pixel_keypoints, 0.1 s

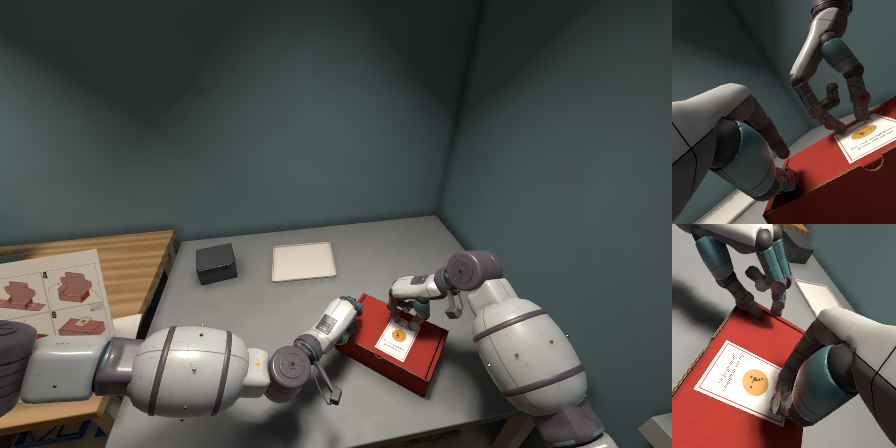R 179 250 805, 0 83 56, -81 -33 49, 6, tips 21 40 153, 23 78 155, 9 55 93. L 48 245 800, 38 25 89, -38 92 -10, 6, tips 22 -40 153, 23 -77 155, 9 -55 93. Base. Head 5 34. Camera 755, 0 -83 -56

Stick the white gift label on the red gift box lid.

R575594507574648503563638508t500500501i500501500m500500500 L500645505515652504519634505t500501500i500499500m500500500 B500500500
